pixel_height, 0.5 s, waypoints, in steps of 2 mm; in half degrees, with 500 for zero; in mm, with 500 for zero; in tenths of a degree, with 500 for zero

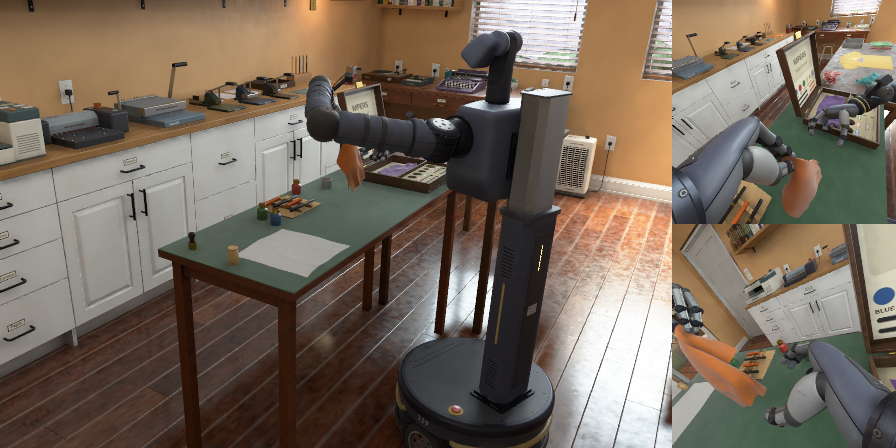R 149 584 2165, -47 44 -77, -85 0 52, 69, tips 15 5 125, 24 89 125, 6 89 125, -10 40 66, -22 39 59. L 34 454 2044, 48 87 14, 28 0 -96, 0, tips 16 -37 125, 24 -48 125, 6 -47 125, -10 -43 56, -22 -42 51. Base. Camera 1510, 1 37 93, 100 -3 0

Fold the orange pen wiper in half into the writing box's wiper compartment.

R372158462508518500500t500500500i500500500m500500500r500500499l500500500 Lt503469486i495514493m498515491r500500500l501501500 B500500500
